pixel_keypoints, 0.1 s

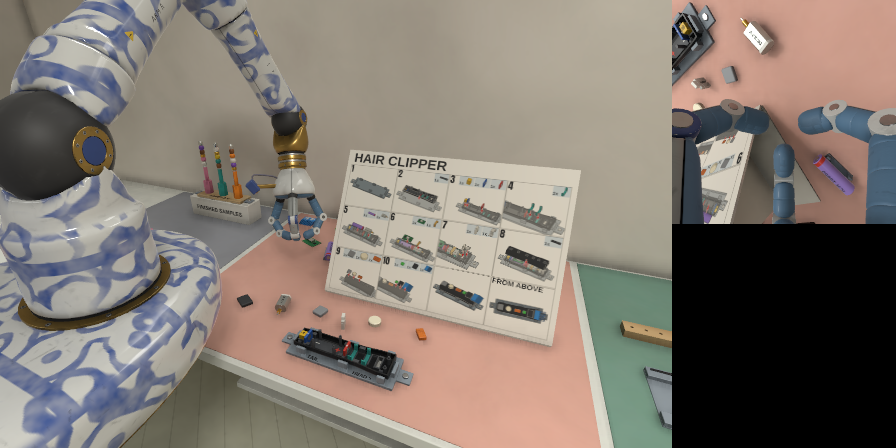R -81 34 781, 7 100 4, 0 -4 100, 27, tips 0 -22 132, 19 10 132, -19 11 132. Base. Camera 467, -2 -90 -44

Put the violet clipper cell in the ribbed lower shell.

R477438575476517563479516567t500501499i501500500m499500500 B500500500
